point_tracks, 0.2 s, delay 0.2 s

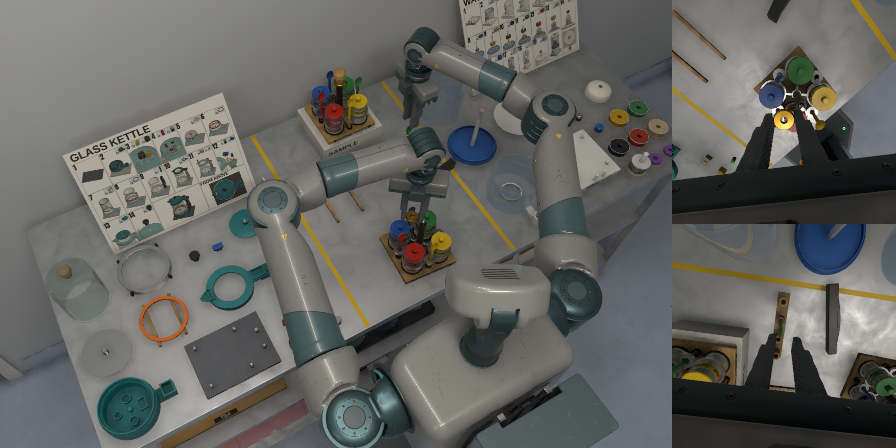R 203 -284 1743, 0 53 85, 48 75 -46, 24. L 185 -22 1558, 0 52 85, 99 13 -8, 31. Base. Camera 2291, 0 -51 -86
0: (414.7, 86.8, 1.641)
1: (405.7, 112.7, 1.753)
2: (414.2, 123.5, 1.733)
10: (416.7, 185.5, 1.456)
11: (422.0, 215.1, 1.556)
12: (401.0, 212.5, 1.560)
base: (0.000, 0.000, 0.000)

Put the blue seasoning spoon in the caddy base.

0: (414.8, 85.5, 1.646)
1: (405.8, 111.0, 1.758)
2: (414.3, 121.8, 1.739)
10: (430.9, 185.3, 1.458)
11: (433.6, 214.4, 1.559)
12: (416.4, 212.3, 1.562)
